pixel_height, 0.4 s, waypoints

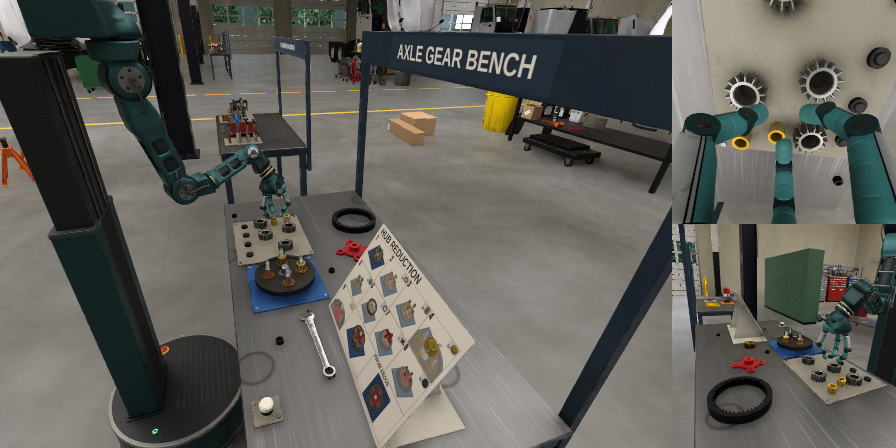R -227 621 1200, 0 100 -1, -100 0 8, 36, tips 0 -26 153, 23 13 153, -23 13 152. Base. Camera 708, 1 49 87, 100 -2 0

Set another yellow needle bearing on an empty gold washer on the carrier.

R272207077501493500499t500501500i500500500m500500500
